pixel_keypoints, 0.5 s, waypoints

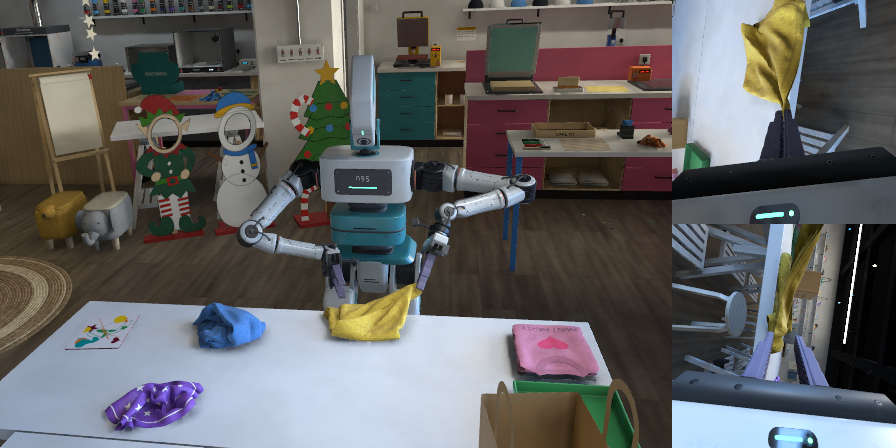R 18 215 2053, 17 40 -90, -5 -91 -41, 36. L 265 196 1964, -36 89 -27, -13 24 96, 3. Base. Camera 1725, -4 -93 -35

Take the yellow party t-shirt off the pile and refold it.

L602533498587584501587582506 B500500500
